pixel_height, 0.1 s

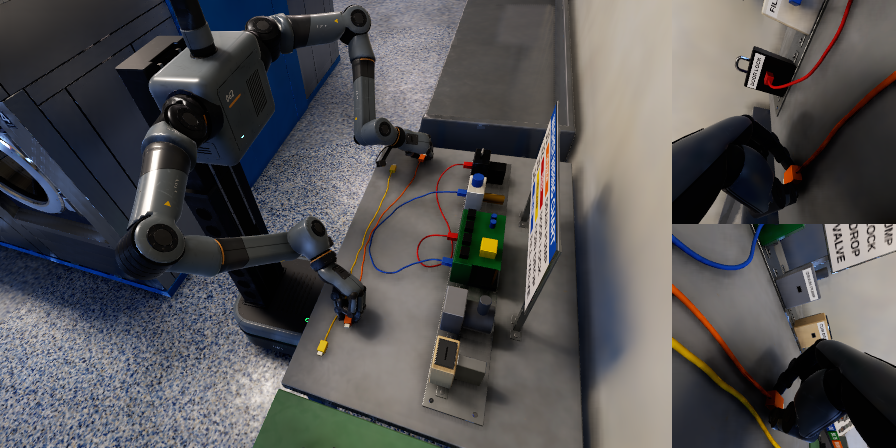R -75 825 436, -13 83 -55, 90 -14 -42, 6, tips 16 30 123, 25 61 125, 6 44 75, -13 40 66. L 188 826 1014, 25 83 50, -96 14 24, 4, tips 16 -32 123, 25 -62 124, 6 -44 73, -13 -41 66. Camera 844, -9 74 66, 99 13 0

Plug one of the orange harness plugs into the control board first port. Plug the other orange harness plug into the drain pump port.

R347316017500500500497t501503499i500495498m500500500r500500500 L421155017500500500496t502484495i499514495m500500497r500500497
